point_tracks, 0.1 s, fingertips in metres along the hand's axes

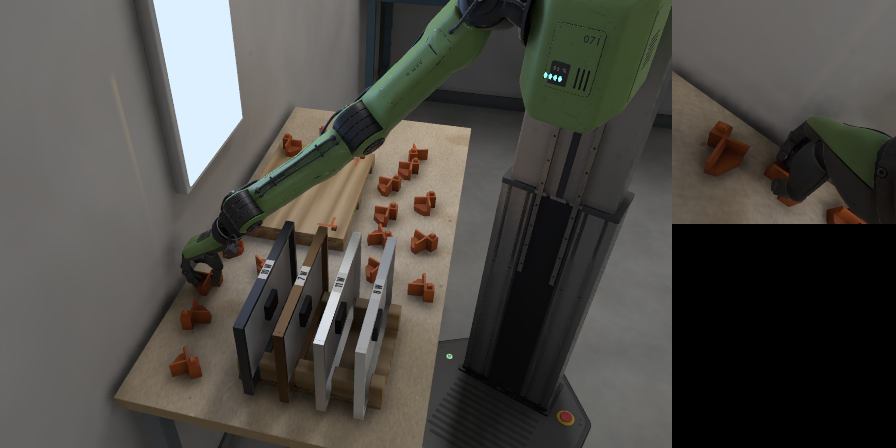R -289 123 1319, 0 79 62, -98 -13 16, 24, tips 15 27 124, 24 66 125, 7 66 125, -10 40 66. Base. Camera 972, 0 -77 -64
0: (196.6, 237.0, 1.245)
1: (213.7, 280.3, 1.316)
2: (194.9, 277.5, 1.323)
3 thumb: (0.015, 0.027, 0.124)
4 index: (0.024, 0.066, 0.125)
5 middle: (0.007, 0.066, 0.125)
6 ring: (-0.010, 0.040, 0.066)
base: (0.000, 0.000, 0.000)

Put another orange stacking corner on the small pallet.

0: (196.3, 236.6, 1.246)
1: (213.3, 280.1, 1.316)
2: (195.3, 277.4, 1.323)
3 thumb: (0.015, 0.029, 0.124)
4 index: (0.024, 0.064, 0.125)
5 middle: (0.007, 0.064, 0.125)
6 ring: (-0.010, 0.040, 0.065)
